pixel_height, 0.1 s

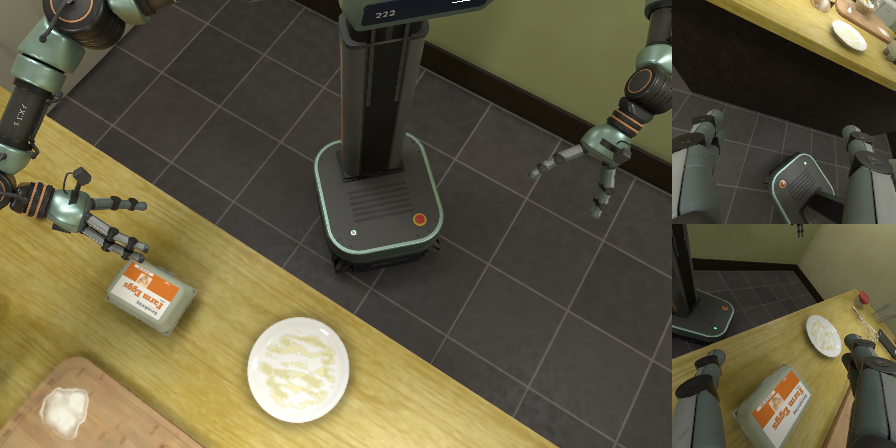R -369 903 349, 82 56 -8, 28 -52 -81, 126, tips 0 -75 146, 12 74 147, -12 74 147. L 448 988 455, -50 66 -56, -86 -30 41, 126, tips 0 75 145, 12 -74 147, -12 -74 147. Camera 1099, -1 93 36, 100 1 0

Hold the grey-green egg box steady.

R133230174504525486500i500500500m500500500 L551198092485503502500
